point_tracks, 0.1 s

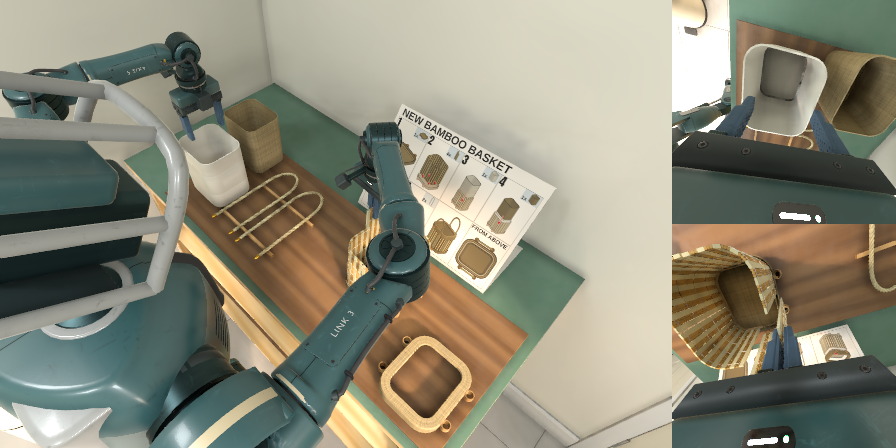R 89 -29 948, 1 64 77, -63 -59 50, 3. L -336 -249 1071, 0 64 77, 72 -54 44, 78. Base. Camera 901, 0 -63 -78
0: (377.8, 171.9, 0.856)
1: (377.4, 213.4, 0.942)
2: (370.6, 207.6, 0.954)
10: (192.5, 85.0, 0.978)
11: (220.8, 118.3, 1.093)
12: (188.3, 134.9, 1.049)
base: (0.000, 0.000, 0.000)

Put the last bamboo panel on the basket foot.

0: (380.0, 177.0, 0.853)
1: (378.6, 217.5, 0.941)
2: (372.6, 212.3, 0.951)
